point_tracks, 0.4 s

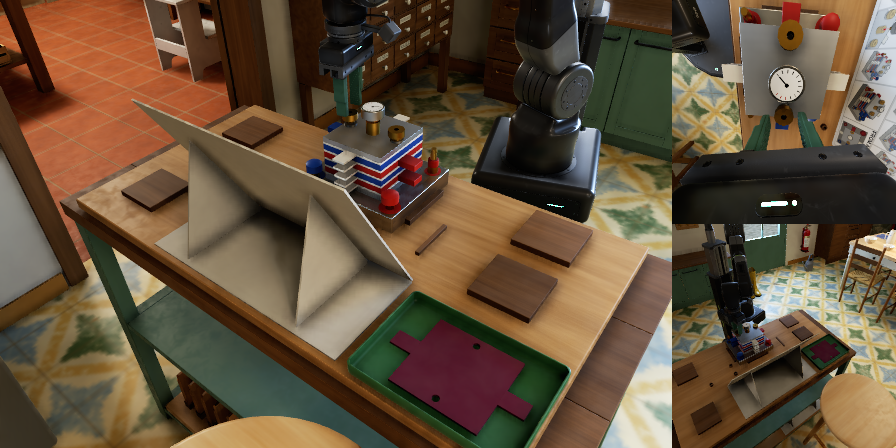R 24 -219 1006, 6 78 62, -51 56 -66, 39. Base. Camera 645, -6 -78 -62
0: (345.2, 37.1, 0.932)
1: (356.1, 95.8, 1.026)
2: (340.2, 109.4, 0.987)
base: (0.000, 0.000, 0.000)

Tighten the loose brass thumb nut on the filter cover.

0: (345.7, 47.7, 0.943)
1: (348.4, 108.9, 1.026)
2: (349.5, 114.0, 1.010)
